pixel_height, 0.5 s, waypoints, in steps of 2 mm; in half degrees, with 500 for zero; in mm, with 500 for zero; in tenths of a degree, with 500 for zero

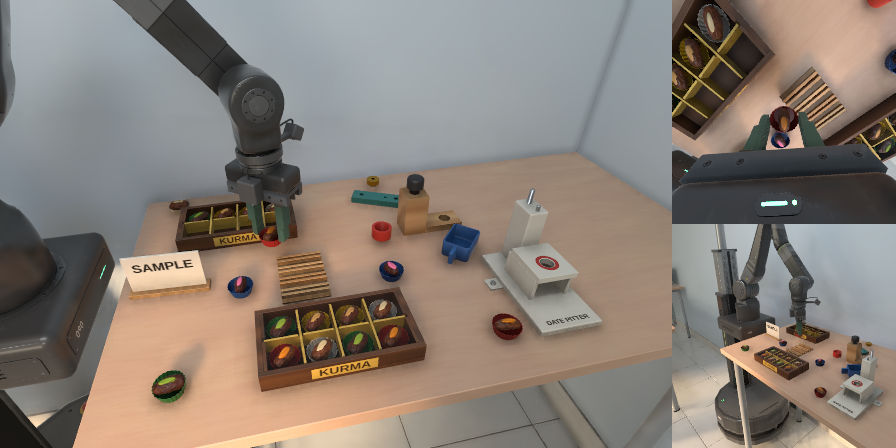R -119 406 558, 0 100 -1, 89 -1 -45, 41. Base. Camera 1286, -1 58 81, 100 2 0

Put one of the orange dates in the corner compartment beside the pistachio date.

R212212440501511501498 B500500500
